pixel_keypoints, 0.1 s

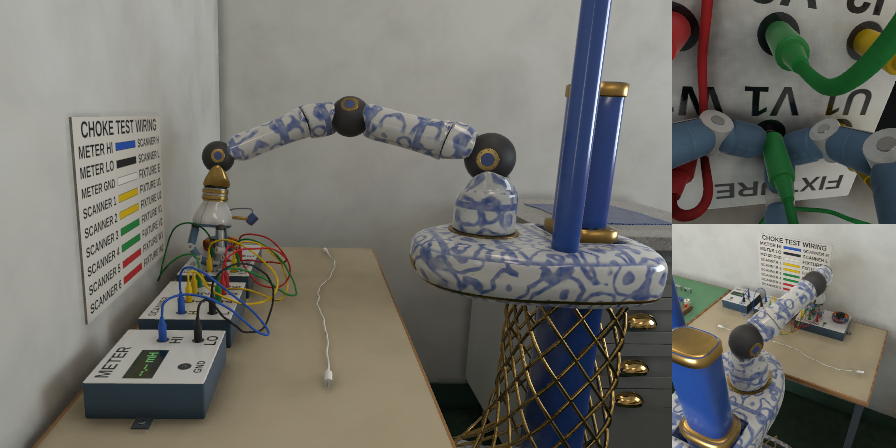R -295 95 1183, -9 100 1, -36 -2 -93, 4, tips 0 -20 132, 6 3 134, -4 0 134. Base. Camera 1210, 3 -98 -21

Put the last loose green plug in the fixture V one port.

R378481500377557502369559497t500510494i483491487m517493486 B500500500
